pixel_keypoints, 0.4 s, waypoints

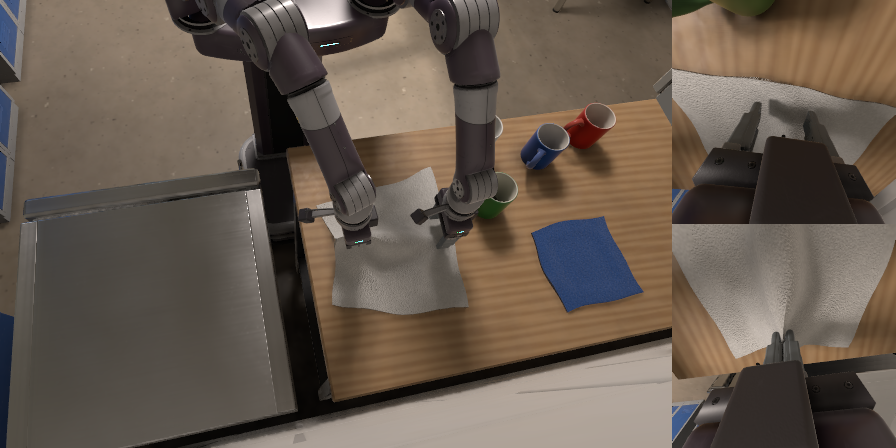R 38 28 952, 4 36 93, 22 91 -36, 6. L 236 13 1017, -7 39 92, 14 92 -37, 62. Camera 987, 7 -39 -92

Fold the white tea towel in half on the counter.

R516486500516512499518524501 L617476503605533503597484503
